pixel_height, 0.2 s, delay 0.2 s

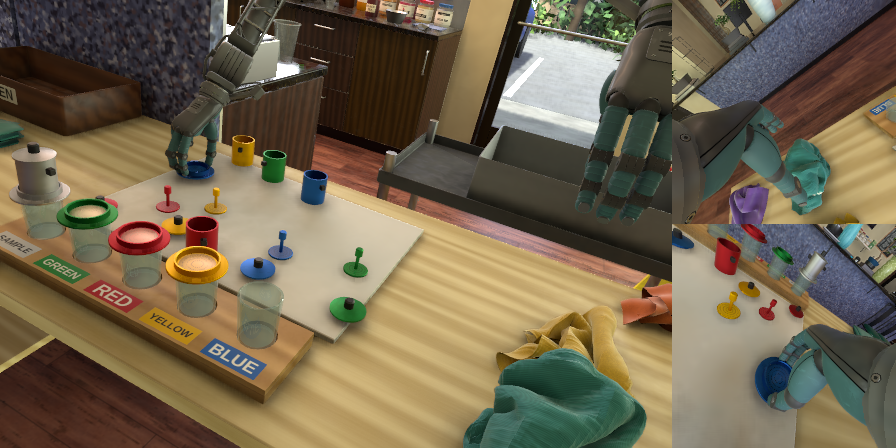R -233 437 957, 0 100 0, -58 0 -82, 55, tips 15 11 125, 23 81 126, 7 82 125, -10 41 63. L 267 148 414, 0 100 0, 45 0 89, 96, tips 15 12 123, 21 -106 124, 4 -106 125, -13 -107 122. Camera 471, 8 49 87, 99 -15 0

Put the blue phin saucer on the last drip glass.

R197154068500500500484t500510499i500493499m500496499r500501497 L594179323
